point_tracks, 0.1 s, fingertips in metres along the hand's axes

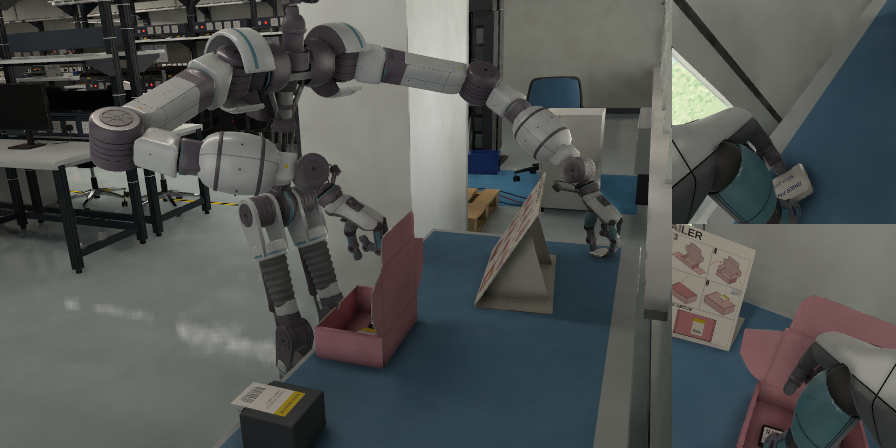R 85 77 1514, 17 87 46, 84 11 -53, 34, tips 21 20 153, 21 96 154, 9 54 93. L 809 73 1893, 6 95 31, -54 -23 81, 19, tips 22 -32 153, 22 -89 155, 9 -54 80. Base. Camera 714, -6 -95 -30
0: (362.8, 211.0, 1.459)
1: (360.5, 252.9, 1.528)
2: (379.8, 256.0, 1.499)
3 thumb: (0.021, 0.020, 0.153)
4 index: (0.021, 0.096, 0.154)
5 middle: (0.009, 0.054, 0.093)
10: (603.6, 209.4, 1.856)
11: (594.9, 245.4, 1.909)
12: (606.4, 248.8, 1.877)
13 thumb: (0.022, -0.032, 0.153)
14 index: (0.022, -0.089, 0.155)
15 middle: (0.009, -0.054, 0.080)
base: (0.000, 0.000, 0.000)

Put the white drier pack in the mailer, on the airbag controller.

0: (362.7, 211.1, 1.459)
1: (360.4, 253.0, 1.528)
2: (379.7, 256.1, 1.499)
10: (603.8, 206.3, 1.853)
11: (597.1, 243.1, 1.899)
12: (604.2, 245.2, 1.880)
13 thumb: (0.022, -0.044, 0.150)
14 index: (0.024, -0.076, 0.153)
15 middle: (0.009, -0.055, 0.079)
